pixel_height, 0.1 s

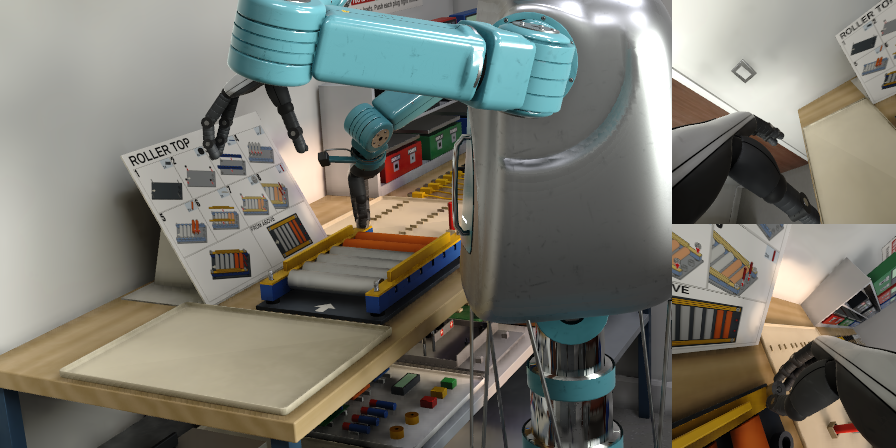R 8 554 2084, -1 100 0, -6 0 100, 17, tips 16 29 124, 21 62 126, 4 61 124. L -128 286 1497, 0 100 0, 99 0 -15, 96, tips 15 12 123, 21 -106 124, 4 -106 125. Base. Camera 623, -2 26 97, 100 8 0

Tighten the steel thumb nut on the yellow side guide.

R361217069499555499484t503514496i499489497m500498499 L257146336 B500500500
